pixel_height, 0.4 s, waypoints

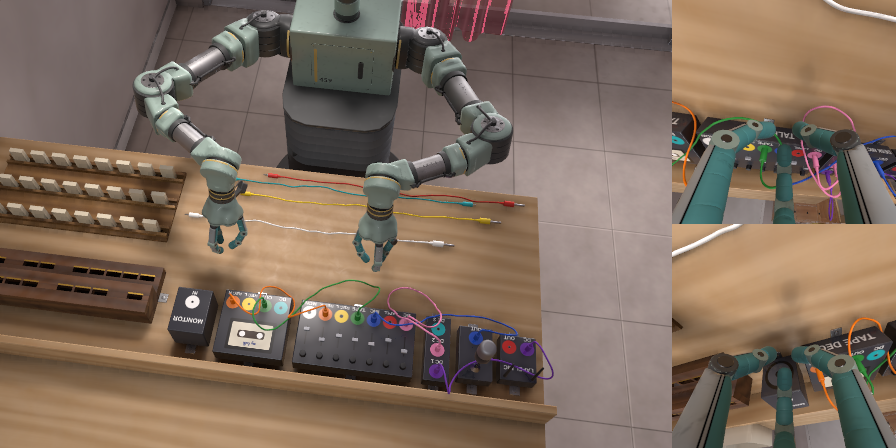R -255 1405 744, -7 94 -32, 57 -22 -79, 21, tips 0 -18 146, 16 10 146, -15 10 146. L 112 1409 703, -3 94 -34, 84 21 51, 23, tips 0 20 147, 17 -10 147, -17 -10 147. Base. Camera 1511, 1 87 50, 100 -1 0

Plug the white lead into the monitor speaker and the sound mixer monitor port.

R218222092537462532501t500500500i500500500m500500500 L401241089523544457499t500501500i500500500m500499500 B500500500
